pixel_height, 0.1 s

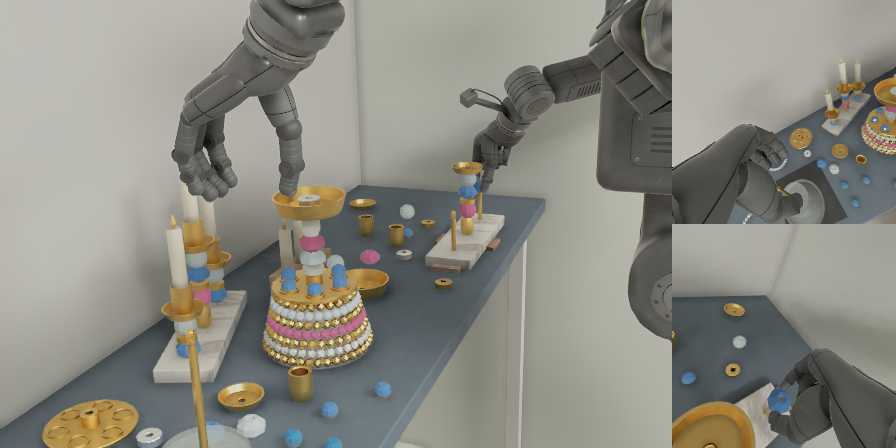R 260 422 1473, -19 98 -3, -14 0 99, 17, tips 15 24 124, 15 67 125, 7 45 63, -10 42 56, -22 42 51. L -81 181 678, 8 98 18, 91 1 -41, 47, tips 15 -16 124, 21 -78 126, 4 -78 125, -12 -78 122, -27 -80 109. Base. Camera 518, -2 32 95, 100 5 0

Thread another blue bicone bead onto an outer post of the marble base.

R479196066500500500485t502513497i502487497m500500501r500499501l500500500 L254178337500500500501t500500500i500500500m500500500r500500500l500500500 B500500500
